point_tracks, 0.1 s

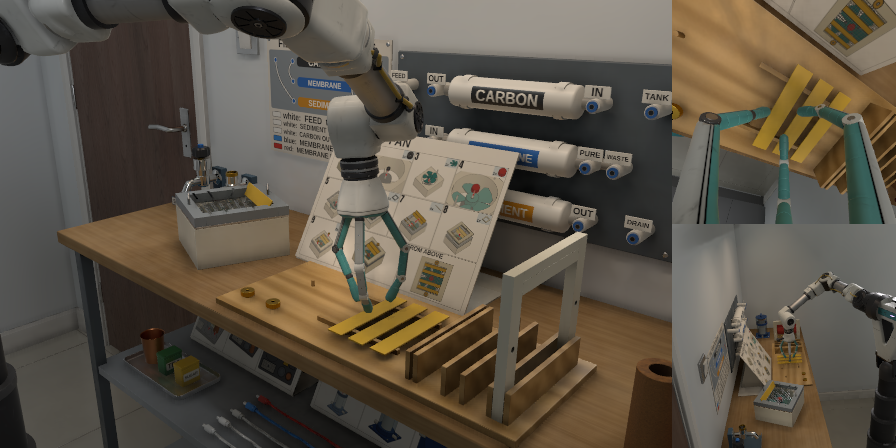R 59 122 1066, 10 96 24, 72 10 -69, 48, tips 0 -31 200, 26 15 200, -26 15 200. Base. Camera 513, -1 -95 -32
0: (364.2, 226.9, 1.037)
1: (355.5, 293.7, 1.089)
2: (386.7, 301.0, 1.043)
3: (0.000, -0.031, 0.200)
4: (0.026, 0.015, 0.200)
5: (-0.026, 0.015, 0.200)
base: (0.000, 0.000, 0.000)

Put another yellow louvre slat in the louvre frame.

0: (364.5, 233.0, 1.040)
1: (355.1, 299.2, 1.093)
2: (386.1, 307.0, 1.046)
5: (-0.027, 0.016, 0.200)
